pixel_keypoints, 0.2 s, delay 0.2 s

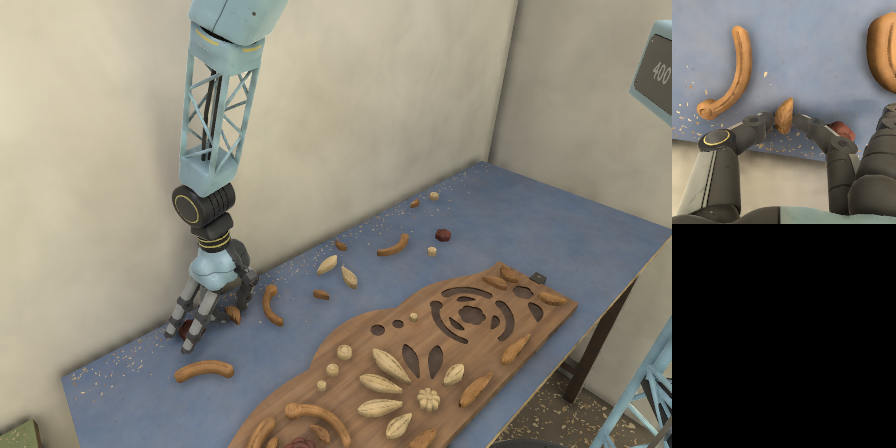R -226 184 875, 3 83 56, -66 44 -61, 22, tips 0 -25 176, 30 125 157, 0 21 179, -30 125 157. Base. Camera 661, -4 -82 -56

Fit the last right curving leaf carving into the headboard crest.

R384558495399617490390627501t500504499i500494505m500494498r500493506 B500500500
